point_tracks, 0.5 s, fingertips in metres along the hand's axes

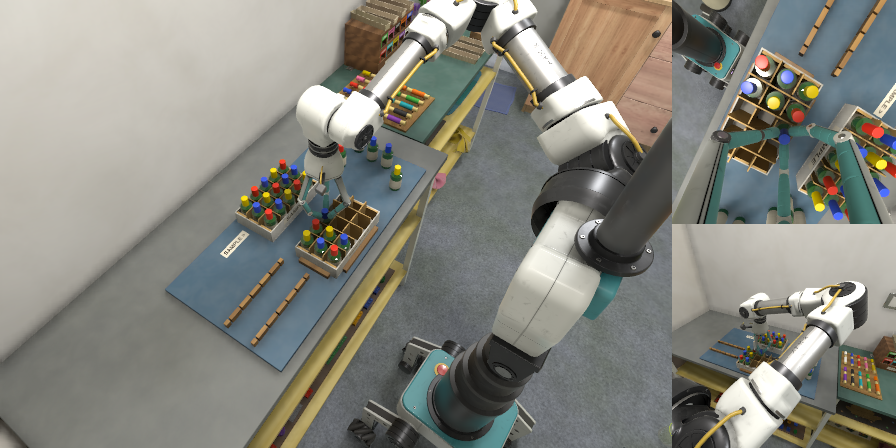R -26 -29 966, -1 60 80, -84 -44 33, 16, tips 0 -14 199, 13 7 199, -12 7 199. Base. Camera 1666, 0 -60 -80
0: (323.4, 176.2, 0.870)
1: (330.5, 214.3, 0.960)
2: (318.1, 207.8, 0.972)
3 thumb: (0.000, -0.014, 0.199)
4 index: (0.013, 0.007, 0.199)
5 middle: (-0.012, 0.007, 0.199)
base: (0.000, 0.000, 0.000)

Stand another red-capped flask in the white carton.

0: (328.5, 145.5, 0.886)
1: (337.1, 186.8, 0.974)
2: (320.8, 178.8, 0.990)
3 thumb: (0.000, -0.020, 0.199)
4 index: (0.018, 0.010, 0.199)
5 middle: (-0.017, 0.010, 0.199)
